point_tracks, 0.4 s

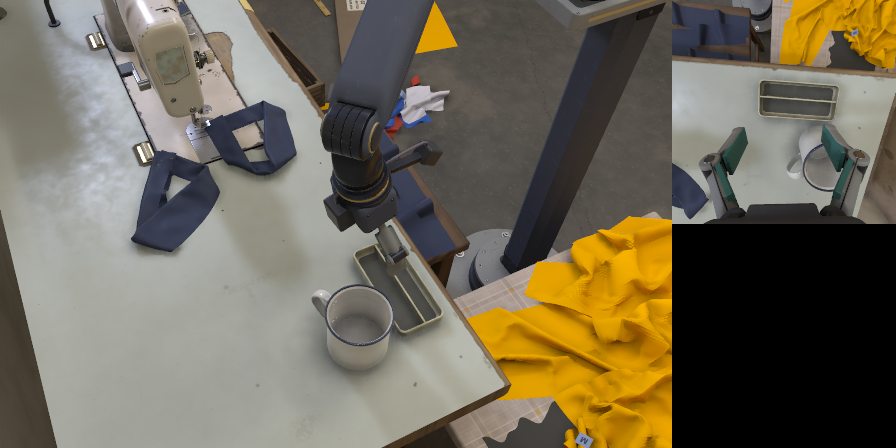R 50 23 882, 15 52 84, 54 67 -51, 90. Camera 812, 1 -61 -79
0: (362.4, 189.3, 0.781)
1: (350.1, 213.0, 0.910)
2: (397.6, 269.8, 0.853)

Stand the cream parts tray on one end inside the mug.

0: (374.2, 182.1, 0.793)
1: (342.0, 216.7, 0.913)
2: (406.0, 260.5, 0.869)
